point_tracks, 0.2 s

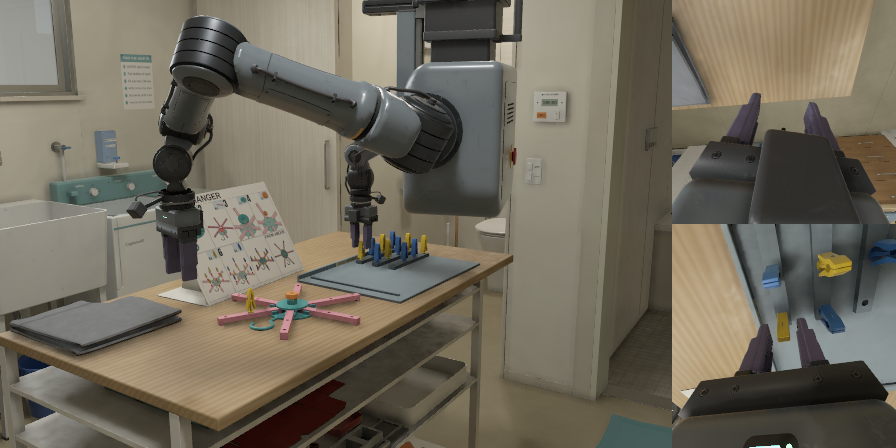R 79 63 2086, 2 98 19, 79 10 -60, 34. L -298 89 1284, 2 98 20, 62 14 -77, 59. Base. Camera 542, -1 -98 -20
0: (359.9, 205.2, 2.063)
1: (353.4, 242.1, 2.102)
2: (367.4, 244.1, 2.070)
10: (176.0, 207.8, 1.260)
11: (189.5, 273.4, 1.253)
12: (171.2, 265.2, 1.314)
base: (0.000, 0.000, 0.000)

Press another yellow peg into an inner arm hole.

0: (360.1, 209.5, 2.066)
1: (357.8, 246.9, 2.096)
2: (363.0, 247.7, 2.084)
10: (176.2, 207.6, 1.260)
11: (189.7, 273.2, 1.254)
12: (171.4, 265.1, 1.315)
